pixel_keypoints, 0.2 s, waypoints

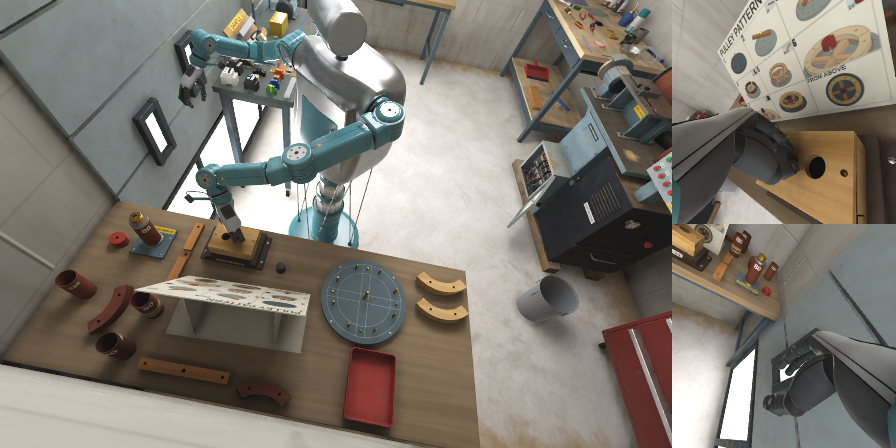R -569 -501 1228, -12 54 84, -64 60 -48, 45, tips 15 17 125, 21 77 126, 4 77 125. L -347 42 1030, -8 56 83, -60 -69 40, 14, tips 15 -33 124, 22 -61 125, 4 -62 125. Base. Camera 1877, 11 -54 -83

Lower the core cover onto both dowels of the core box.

R352274500369310502353322498t500500500i500500500m500500500 L391488503396511504402525500t500501500i500499500m500499500 B500500500
